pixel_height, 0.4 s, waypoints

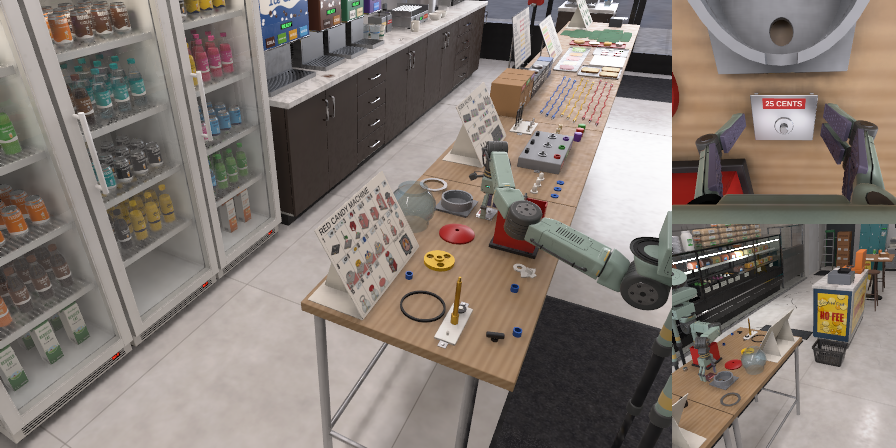R 549 976 1636, 0 100 0, 55 0 84, 94. Base. Camera 998, -2 53 85, 100 3 0

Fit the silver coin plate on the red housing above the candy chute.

R487209022500500500471 B500500500
